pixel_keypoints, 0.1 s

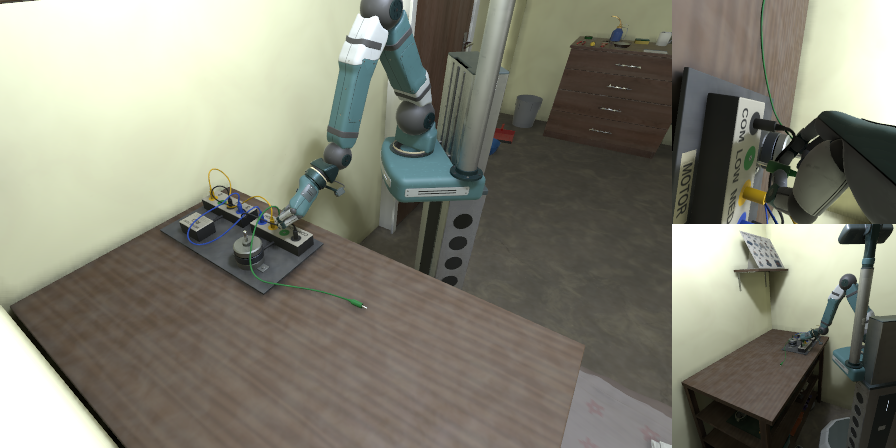R -154 -5 985, -76 50 42, -10 55 -83, 2, tips 18 33 107, 18 55 110, 7 45 65. Base. Camera 667, -2 -80 -60

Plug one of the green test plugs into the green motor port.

R478465510443495497442500504t500502499i501494497m500500500 B500500500
